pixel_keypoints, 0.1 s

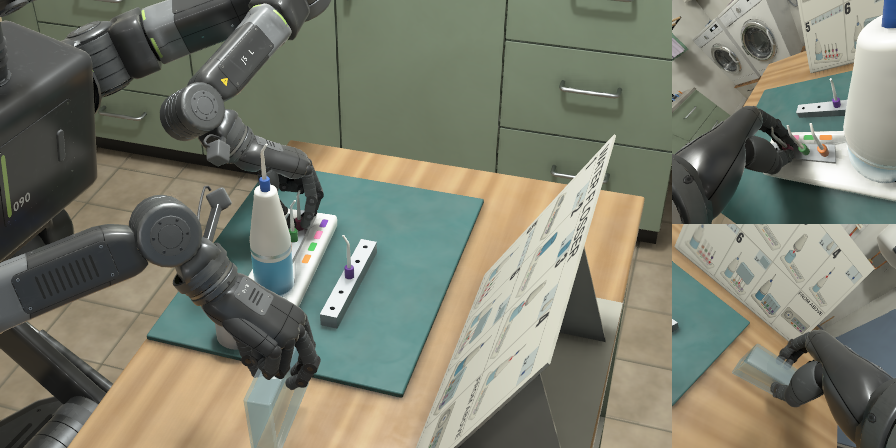R -67 168 1198, 4 80 59, 96 13 -25, 28, tips 15 23 124, 24 66 125, 6 67 125, -10 43 56, -22 42 51. L -57 -7 1522, 19 86 47, -96 27 -10, 4, tips 15 -38 124, 24 -56 125, 7 -58 126, -10 -43 56, -22 -41 51. Base. Camera 954, -4 -80 -60

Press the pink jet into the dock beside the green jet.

R433598500427714498455720502t501515497i499493498m500493497r500499500l500500500 L443381500454493500466488500t502478491i497511496m498512494r500501500l501501501 B500500500
